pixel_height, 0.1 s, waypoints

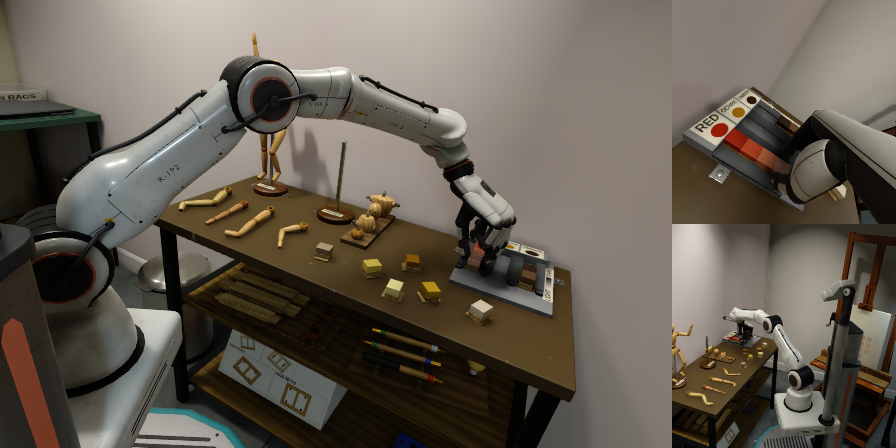R 368 404 767, 0 100 1, 87 0 -49, 9, tips 21 47 176, 22 90 178, 9 64 89, -15 61 79, -31 60 72. Base. Camera 450, 5 43 90, 99 -11 0

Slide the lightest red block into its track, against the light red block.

R475254045500500500501t500499500i500501500m500500500r500500500l501500500 B500499500
